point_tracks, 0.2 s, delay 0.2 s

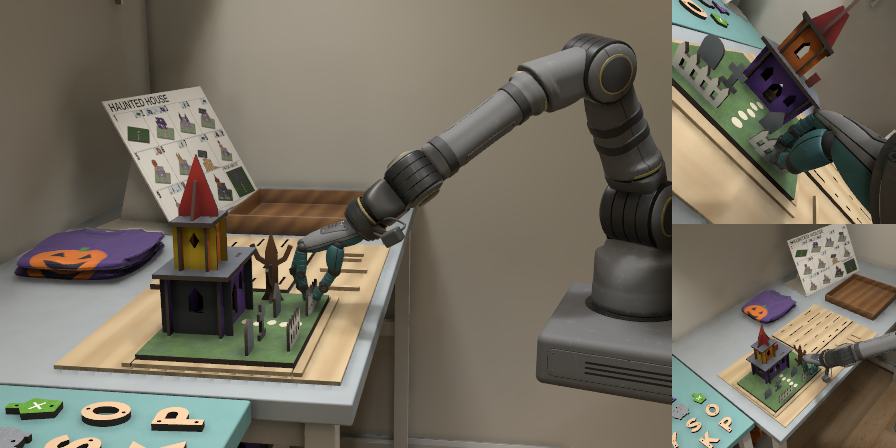R -34 97 1187, -18 94 29, -97 -21 8, 0, tips 14 33 104, 18 46 106, 3 46 105. Base. Camera 415, -1 -97 -23
0: (326.3, 211.2, 1.152)
1: (318.3, 292.6, 1.186)
2: (304.4, 289.5, 1.188)
3: (0.014, 0.033, 0.104)
4: (0.018, 0.046, 0.106)
5: (0.003, 0.046, 0.105)
base: (0.000, 0.000, 0.000)

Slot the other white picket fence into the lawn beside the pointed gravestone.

0: (326.3, 212.2, 1.153)
1: (319.5, 293.9, 1.186)
2: (303.3, 290.3, 1.188)
3: (0.014, 0.031, 0.104)
4: (0.018, 0.047, 0.106)
5: (0.003, 0.049, 0.105)
